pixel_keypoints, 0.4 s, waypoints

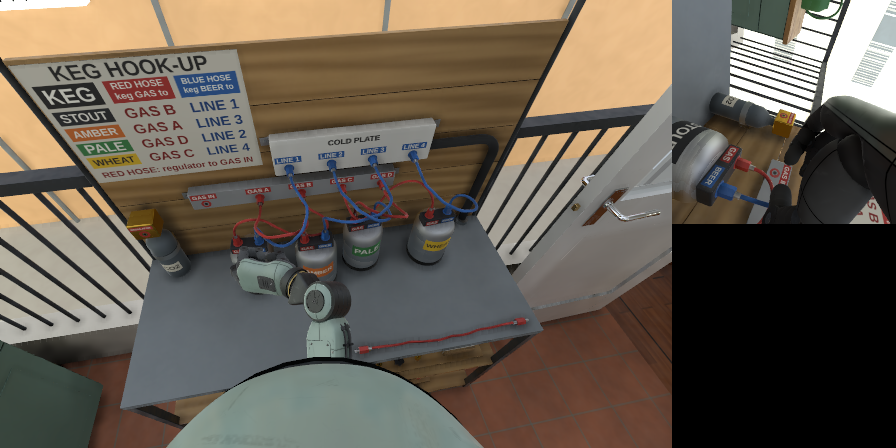R -185 75 782, -22 -45 86, -97 16 -17, 14, tips 22 33 128, 23 80 130, 7 52 89, -13 48 80. Base. Camera 946, 0 -63 -78

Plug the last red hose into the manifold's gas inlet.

R447590463455564486438560484t500500500i500500500m500500500r500500500 B500500500
